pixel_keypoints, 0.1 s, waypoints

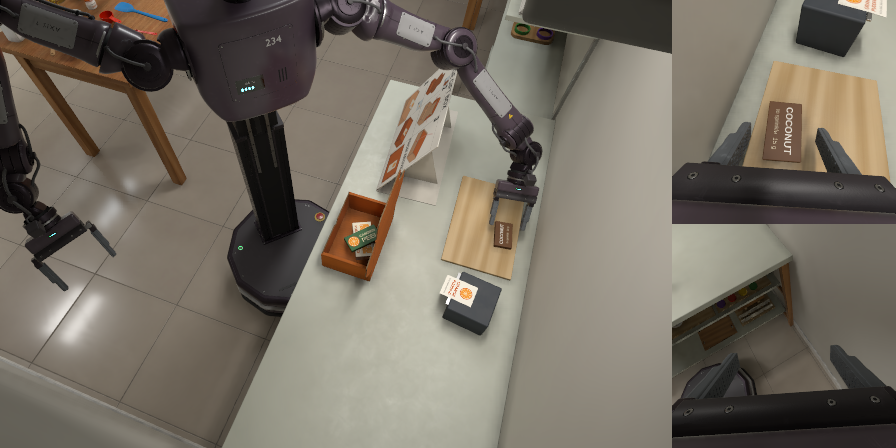R -562 100 1034, 45 77 45, -74 60 -30, 110. L 500 -2 1333, -15 95 27, -98 -18 11, 78. Base. Camera 1996, -1 -52 -86

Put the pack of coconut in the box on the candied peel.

R214504500278538500226592500 L678445503651500503685509503 B500500500
